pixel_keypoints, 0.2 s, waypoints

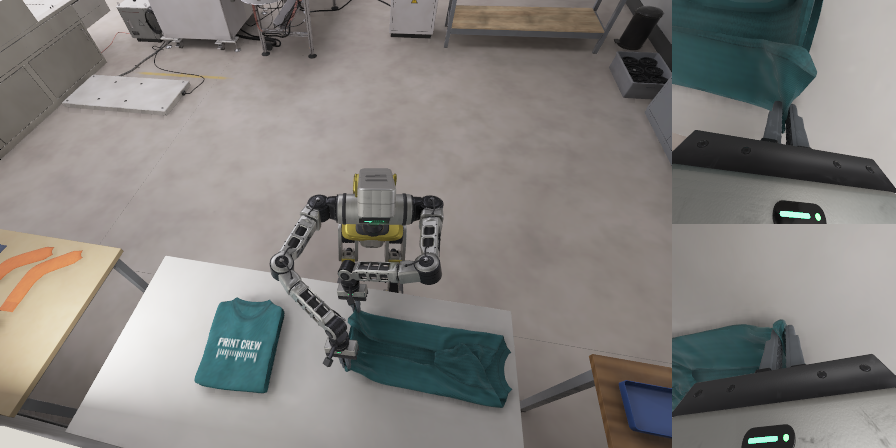R 38 515 1246, 19 82 54, -94 0 33, 7. L 83 341 1370, 19 82 55, -95 0 33, 8. Base. Camera 1391, -6 -59 -81

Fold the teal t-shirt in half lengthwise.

R505676492516708490506706493 L516590494519623492523623495 B500500500
